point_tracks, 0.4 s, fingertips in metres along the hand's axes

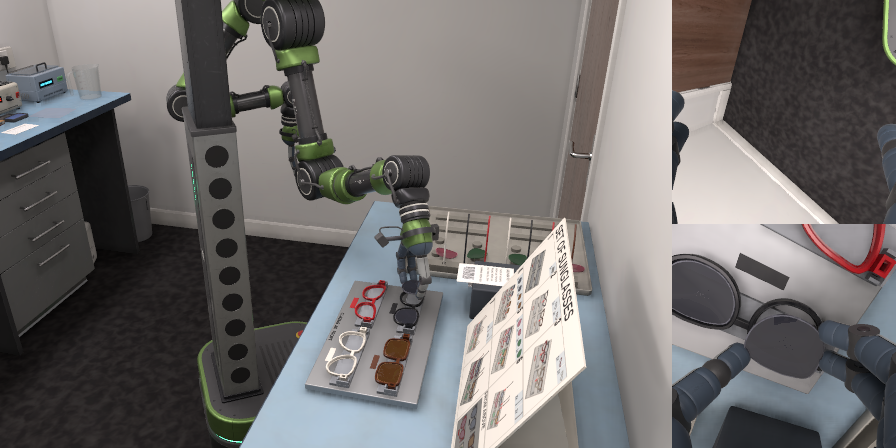R 164 126 1300, 2 89 45, -26 -43 87, 46, tips 0 -32 145, 12 31 147, -12 31 147. L -76 -216 2092, 55 75 37, -83 52 19, 126, tips 0 75 145, 12 -74 147, -12 -74 147. Base. Camera 1652, -2 -90 -44
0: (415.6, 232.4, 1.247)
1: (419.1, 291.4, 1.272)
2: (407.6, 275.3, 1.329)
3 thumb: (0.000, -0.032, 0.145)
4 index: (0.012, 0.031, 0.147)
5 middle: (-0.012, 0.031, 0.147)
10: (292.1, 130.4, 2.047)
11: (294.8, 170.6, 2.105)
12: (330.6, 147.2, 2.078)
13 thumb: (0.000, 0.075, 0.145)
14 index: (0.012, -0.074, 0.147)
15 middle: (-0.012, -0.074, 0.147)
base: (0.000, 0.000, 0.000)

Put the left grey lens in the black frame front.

0: (415.3, 236.6, 1.254)
1: (417.6, 293.5, 1.284)
2: (409.0, 281.0, 1.329)
3 thumb: (0.000, -0.028, 0.144)
4 index: (0.012, 0.028, 0.146)
5 middle: (-0.012, 0.027, 0.146)
